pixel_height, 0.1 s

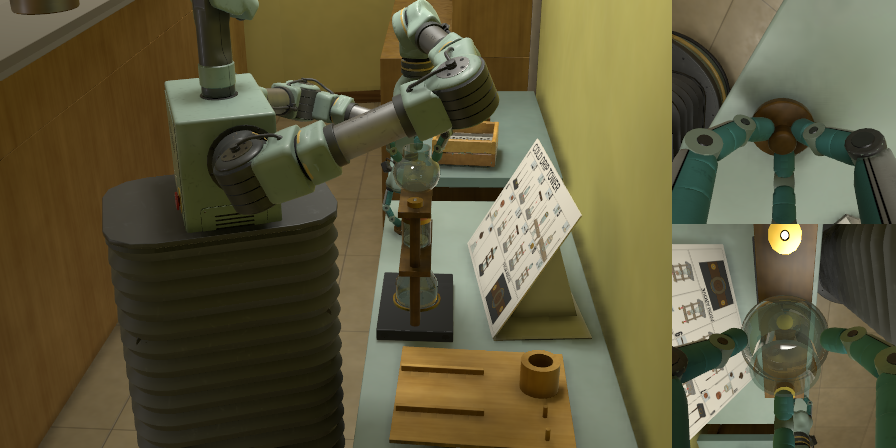R 134 578 1565, 0 100 0, -80 0 60, 66, tips 0 -41 146, 35 20 147, -36 20 147. L 140 902 1948, 0 100 0, 52 0 86, 17, tips 0 15 146, 15 -9 146, -14 -8 146. Base. Camera 933, -2 42 91, 100 4 0

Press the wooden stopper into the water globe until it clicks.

R416149356500500500500t500500500i501501500m500500500 L405220031500500500484t500486493i481511488m519510489 B500500500
